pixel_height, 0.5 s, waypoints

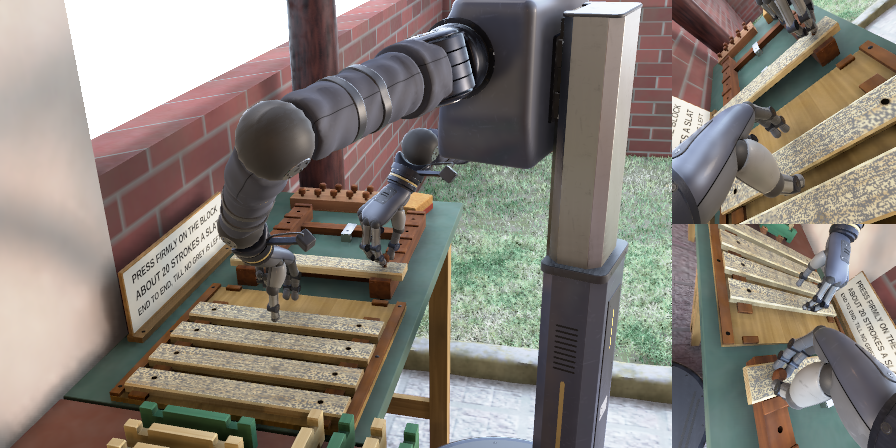R 62 628 1300, 0 100 0, -82 0 -57, 10, tips 15 35 124, 24 60 125, 5 58 125, -10 43 56, -22 42 51. L -130 645 1163, 0 100 0, -29 0 -96, 61, tips 15 -9 124, 24 -84 125, 7 -85 125, -10 -41 66, -22 -39 60. Base. Camera 691, -2 39 92, 100 5 0

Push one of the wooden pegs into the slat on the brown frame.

R384248077500500500510t500494500i500505500m500506500r500500501l500500500 L282302046500500500501t500500500i500500500r500500500l500500499
